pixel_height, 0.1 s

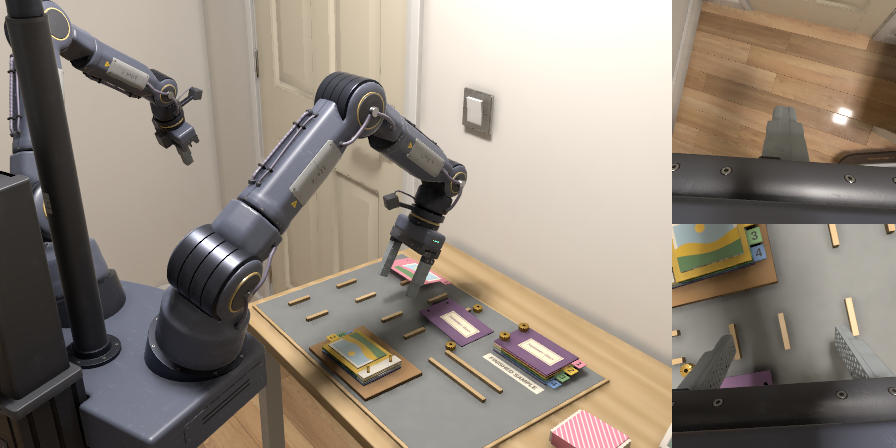R 111 716 1220, -39 88 -25, -45 6 89, 95. L -373 612 1640, 12 90 41, 70 21 -68, 0. Base. Camera 805, -1 44 90, 100 2 0

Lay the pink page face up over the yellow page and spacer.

R400269090498538502500 L186158193500500500501 B500500500
